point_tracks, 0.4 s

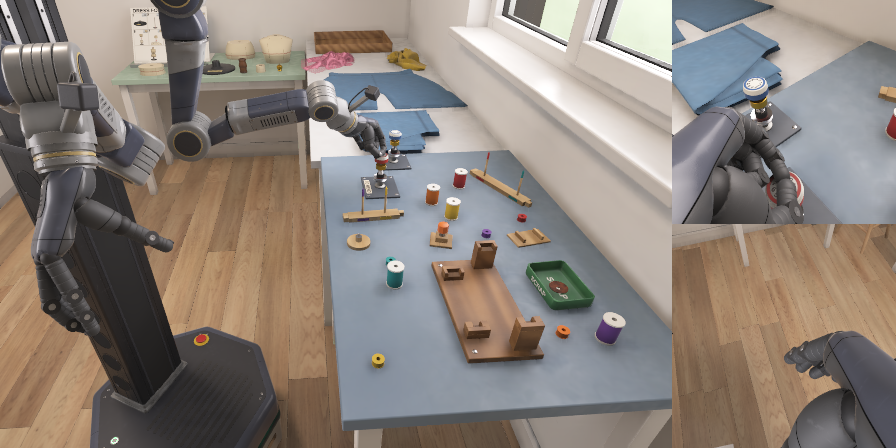R -236 66 499, 57 69 45, -50 72 -48, 96, tips 15 -12 123, 21 106 124, 4 106 125, -13 107 122, -28 104 102. L 120 -172 1119, 50 78 36, -30 55 -78, 0, tips 20 -39 106, 19 -52 107, 7 -44 74, -10 -40 66, -21 -39 60. Base. Camera 591, -1 -82 -57
0: (33.5, 206.3, 0.445)
1: (161.7, 243.4, 0.526)
2: (86.6, 324.2, 0.471)
3: (0.015, -0.012, 0.123)
4: (0.021, 0.106, 0.124)
5: (0.004, 0.106, 0.125)
6: (-0.013, 0.107, 0.122)
7: (-0.028, 0.104, 0.102)
10: (359.4, 113.6, 1.075)
11: (381.4, 156.8, 1.111)
12: (383.1, 153.4, 1.127)
13: (0.020, -0.039, 0.106)
14: (0.019, -0.052, 0.107)
15: (0.007, -0.044, 0.074)
16: (-0.010, -0.040, 0.066)
17: (-0.021, -0.039, 0.060)
base: (0.000, 0.000, 0.000)

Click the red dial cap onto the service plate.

0: (34.7, 205.3, 0.445)
1: (162.6, 242.7, 0.527)
2: (87.5, 323.2, 0.471)
10: (359.3, 112.1, 1.074)
11: (380.7, 155.8, 1.109)
12: (382.5, 152.4, 1.125)
13: (0.018, -0.045, 0.103)
14: (0.020, -0.047, 0.104)
15: (0.007, -0.044, 0.072)
16: (-0.010, -0.040, 0.064)
17: (-0.021, -0.039, 0.058)
